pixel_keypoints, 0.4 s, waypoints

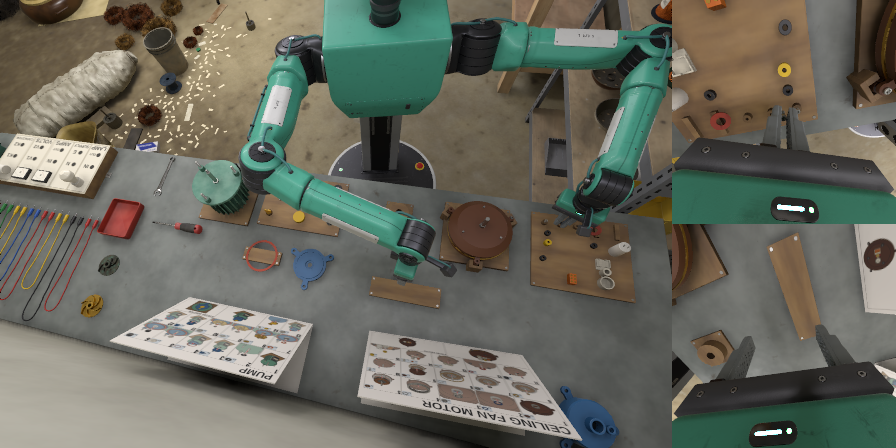R 190 114 883, 12 38 92, -38 87 -31, 80. L 654 -6 957, 11 38 92, -81 -50 31, 8. Base. Camera 1810, -12 -38 -92

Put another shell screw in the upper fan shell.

R573543500 L710491428685515435693518438 B500500500
